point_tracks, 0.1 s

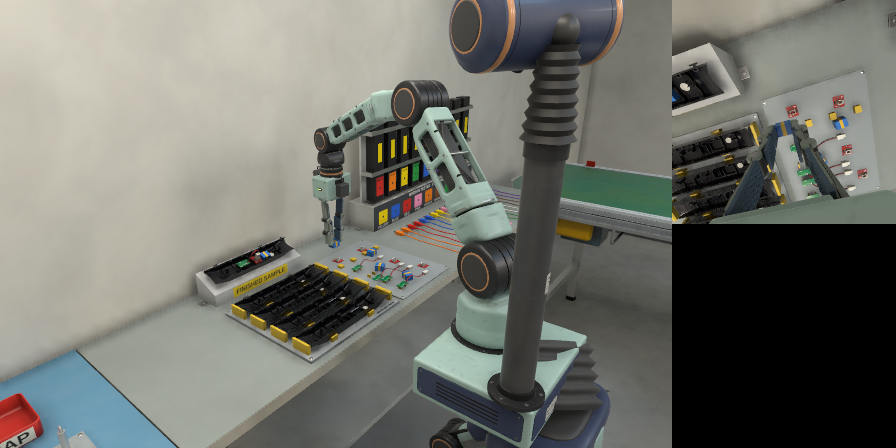R -6 34 1410, 3 93 37, 70 -29 66, 25. Base. Camera 1448, -3 -93 -37
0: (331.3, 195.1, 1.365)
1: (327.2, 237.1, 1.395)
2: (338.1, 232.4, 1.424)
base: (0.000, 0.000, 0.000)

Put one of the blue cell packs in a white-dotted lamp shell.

0: (319.1, 200.4, 1.327)
1: (316.5, 243.1, 1.359)
2: (325.4, 239.1, 1.382)
